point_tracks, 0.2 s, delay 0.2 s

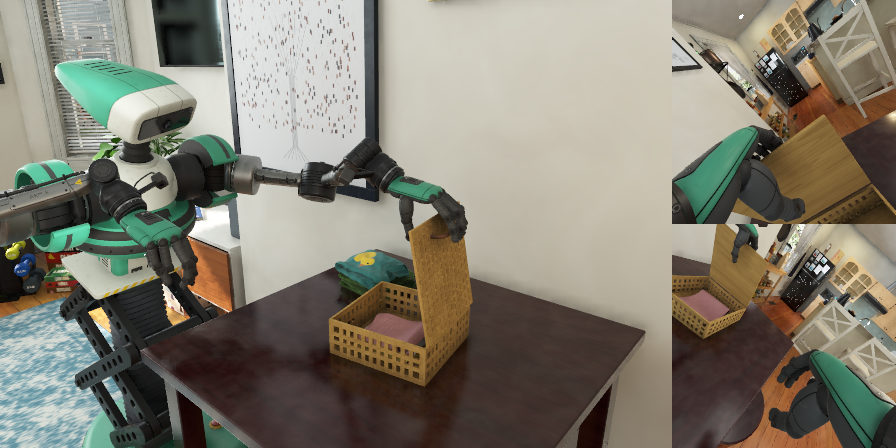R -286 99 943, 17 96 22, 84 -2 -55, 36, tips 15 21 124, 23 72 126, 7 73 125, -10 40 66, -21 39 59. L 189 29 1000, 33 94 9, -75 21 63, 72, tips 15 -3 124, 21 -90 125, 4 -91 125, -12 -91 122, -27 -90 109. Camera 1352, -3 -95 -32
0: (159.2, 213.8, 0.917)
1: (165.4, 277.6, 0.959)
2: (186.4, 278.6, 0.928)
3: (0.015, 0.021, 0.124)
4: (0.023, 0.072, 0.126)
5: (0.007, 0.073, 0.125)
6: (-0.010, 0.040, 0.066)
7: (-0.021, 0.039, 0.059)
10: (413.9, 178.7, 0.989)
11: (413.8, 242.7, 1.029)
12: (455.6, 233.6, 0.971)
13: (0.015, -0.003, 0.124)
14: (0.021, -0.090, 0.125)
15: (0.004, -0.091, 0.125)
16: (-0.012, -0.091, 0.122)
17: (-0.027, -0.090, 0.109)

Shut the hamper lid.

0: (159.2, 213.8, 0.917)
1: (165.4, 277.6, 0.959)
2: (186.4, 278.7, 0.928)
4: (0.023, 0.073, 0.125)
10: (401.2, 178.0, 1.004)
11: (402.2, 240.8, 1.043)
12: (440.9, 232.4, 0.988)
13: (0.015, -0.006, 0.124)
14: (0.021, -0.088, 0.125)
15: (0.004, -0.089, 0.125)
16: (-0.012, -0.089, 0.122)
17: (-0.028, -0.092, 0.108)
